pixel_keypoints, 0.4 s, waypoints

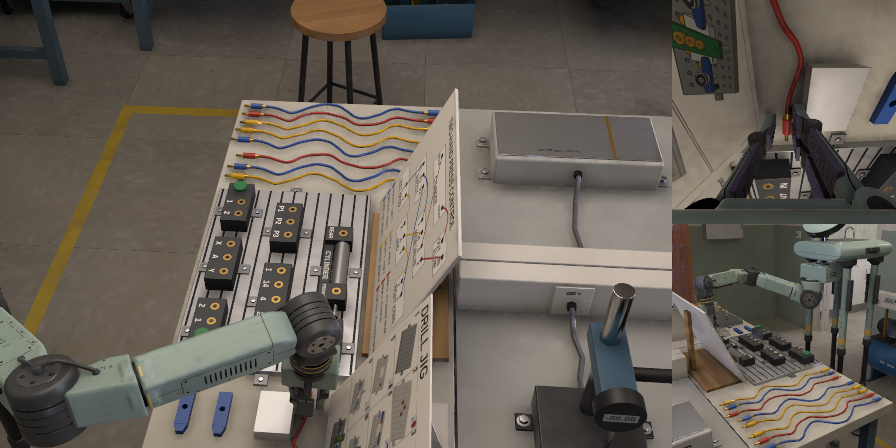R -42 283 1417, -3 59 81, -100 -9 3, 20. Base. Camera 1199, -2 -73 -68

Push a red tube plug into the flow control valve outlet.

R474715505485766505461762505
